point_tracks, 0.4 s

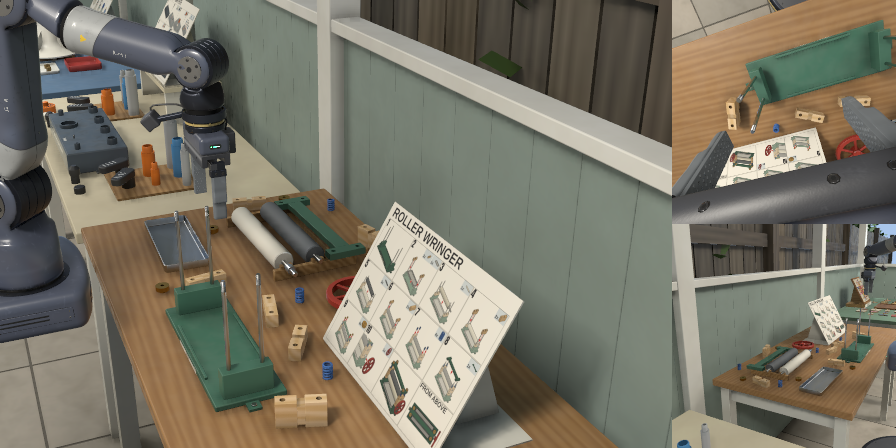R -208 -42 1454, 0 91 40, -39 -37 84, 110. Base. Camera 898, -1 -91 -41
0: (204.1, 127.2, 1.405)
1: (220.0, 211.4, 1.399)
2: (198.4, 184.0, 1.508)
base: (0.000, 0.000, 0.000)

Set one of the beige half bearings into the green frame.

0: (202.6, 127.1, 1.404)
1: (218.7, 211.2, 1.398)
2: (197.2, 183.9, 1.507)
base: (0.015, -0.001, 0.007)
